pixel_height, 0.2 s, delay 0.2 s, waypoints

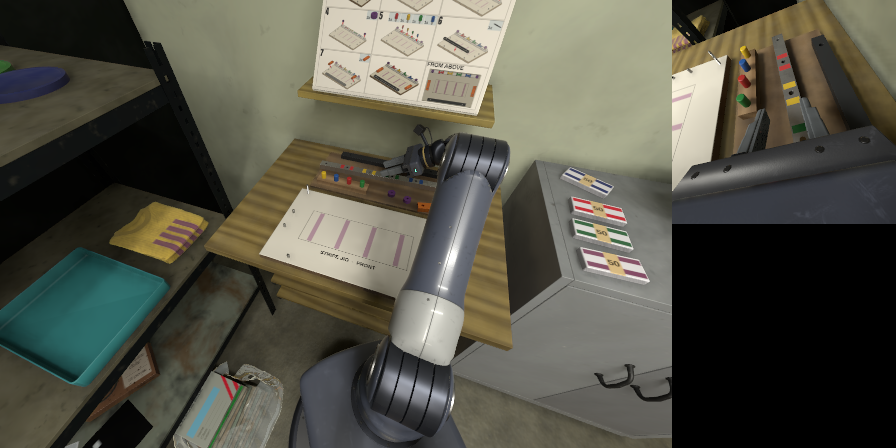R 167 538 705, -81 53 26, 32 2 95, 43. Base. Camera 601, 0 76 65, 100 0 0

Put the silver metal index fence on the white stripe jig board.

R382168052501499497499 B500500500
